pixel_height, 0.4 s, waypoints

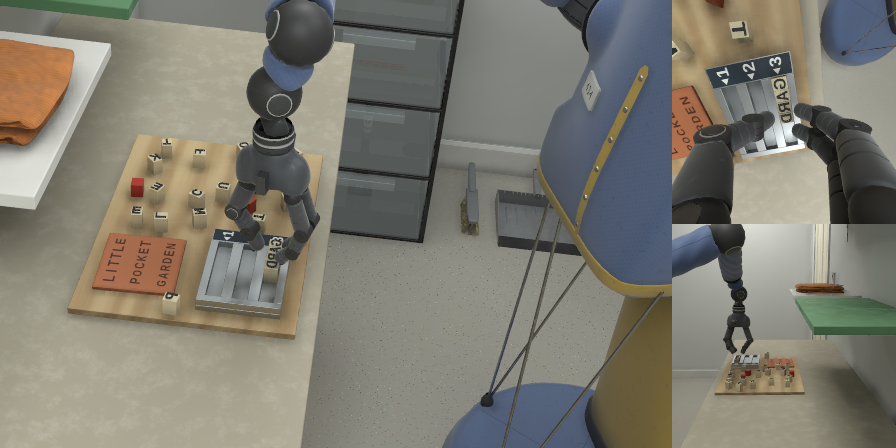R -5 1062 1334, 4 100 -1, 95 -4 -32, 23, tips 0 -24 177, 15 22 178, -15 22 178. Base. Camera 1148, 5 61 79, 100 -9 0

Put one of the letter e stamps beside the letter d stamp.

R275224085497411502501t500500500i500501500m500500500 B500500500
